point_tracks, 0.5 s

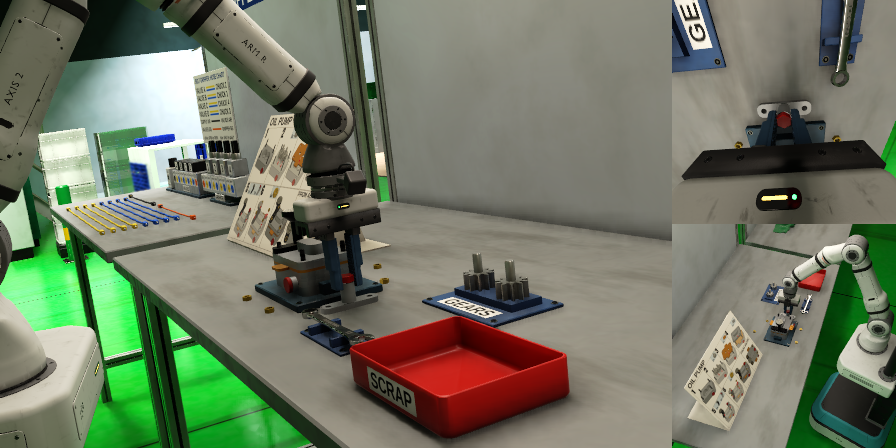R 14 77 1090, 14 98 17, -89 20 -40, 20. Camera 301, -13 -98 -17
0: (333.4, 194.3, 1.070)
1: (357.6, 274.9, 1.098)
2: (332.6, 281.2, 1.082)

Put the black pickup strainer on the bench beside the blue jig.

0: (333.6, 195.2, 1.070)
1: (362.5, 274.5, 1.101)
2: (328.0, 283.3, 1.079)
